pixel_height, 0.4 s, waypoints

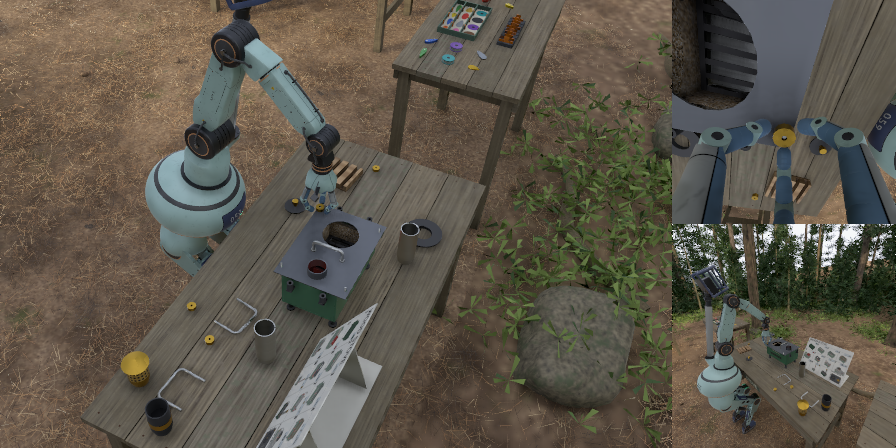R 16 1382 1426, 0 100 0, -75 0 67, 35, tips 0 -25 147, 23 13 147, -22 13 147. Base. Camera 1575, 3 71 70, 100 -5 0

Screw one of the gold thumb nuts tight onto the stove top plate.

R319205194500500500488t500505500i495497500m505497500 B500500500
